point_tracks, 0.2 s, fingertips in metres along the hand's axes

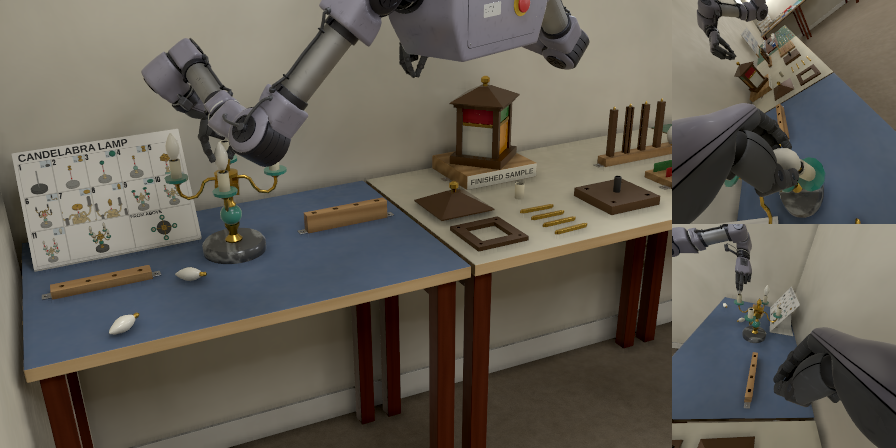R 209 -402 2037, 0 100 8, -100 0 1, 0, tips 15 41 124, 21 52 125, 5 49 125, -12 41 60, -27 39 55. L -259 -156 1737, 5 92 40, -84 25 -48, 25, tips 15 -26 124, 22 -66 125, 5 -66 125, -12 -43 56, -28 -40 51. Base. Camera 831, -5 -92 -40
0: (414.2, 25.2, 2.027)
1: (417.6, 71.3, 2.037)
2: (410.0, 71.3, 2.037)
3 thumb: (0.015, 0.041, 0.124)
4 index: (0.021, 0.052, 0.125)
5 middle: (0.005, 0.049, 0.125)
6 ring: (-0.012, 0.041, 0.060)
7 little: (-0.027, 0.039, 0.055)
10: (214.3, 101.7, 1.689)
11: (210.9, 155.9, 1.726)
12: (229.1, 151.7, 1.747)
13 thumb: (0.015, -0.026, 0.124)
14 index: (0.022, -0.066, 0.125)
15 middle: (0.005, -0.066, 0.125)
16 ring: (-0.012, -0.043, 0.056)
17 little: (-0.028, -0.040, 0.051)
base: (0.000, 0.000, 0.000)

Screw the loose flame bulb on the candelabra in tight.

0: (414.3, 25.2, 2.027)
1: (417.6, 71.3, 2.037)
2: (410.1, 71.3, 2.037)
3 thumb: (0.016, 0.045, 0.123)
4 index: (0.021, 0.049, 0.124)
5 middle: (0.005, 0.049, 0.124)
6 ring: (-0.011, 0.041, 0.060)
10: (213.0, 101.8, 1.689)
11: (210.0, 155.9, 1.726)
12: (227.5, 151.8, 1.748)
13 thumb: (0.015, -0.025, 0.124)
14 index: (0.022, -0.067, 0.125)
15 middle: (0.005, -0.067, 0.125)
16 ring: (-0.012, -0.042, 0.056)
17 little: (-0.027, -0.040, 0.051)
